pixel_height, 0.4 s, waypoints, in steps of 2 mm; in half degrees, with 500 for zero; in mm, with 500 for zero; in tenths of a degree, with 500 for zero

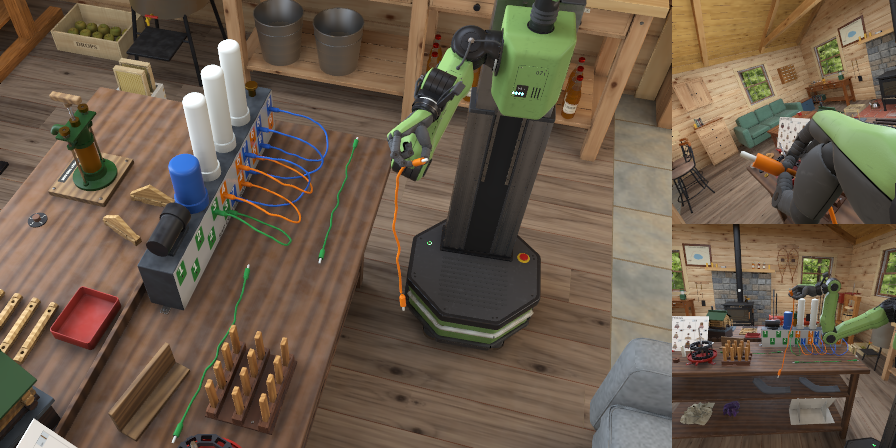R 166 1034 1026, 12 53 -84, -94 -22 -27, 0, tips 18 38 105, 19 53 107, 7 45 63, -10 43 56. Base. Camera 2345, 0 76 65, 100 0 0

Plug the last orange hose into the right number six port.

R411168656500500500501t502515492i503487491m500500500r500500500 B404511369
